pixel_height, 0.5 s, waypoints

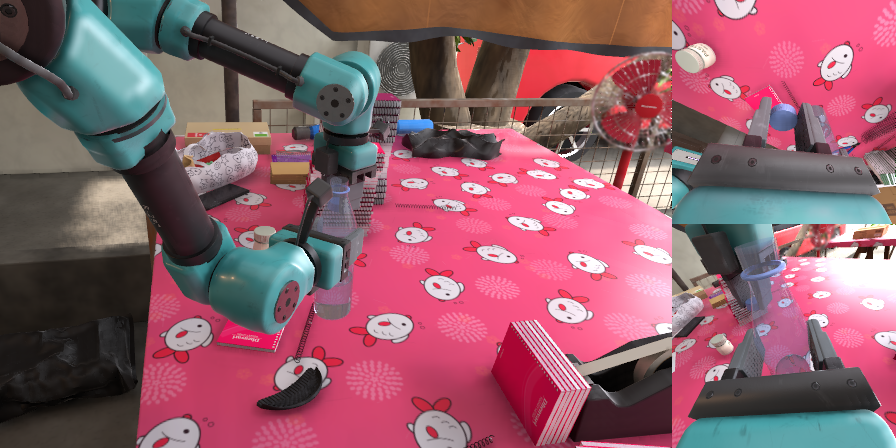R 19 360 691, 47 7 88, 88 -1 -47, 55. L 27 355 818, -1 100 4, 67 4 -74, 31. Camera 550, 2 44 90, 100 -5 0

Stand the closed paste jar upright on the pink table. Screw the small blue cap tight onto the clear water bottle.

R324229196500500500494 L340140313502422491469
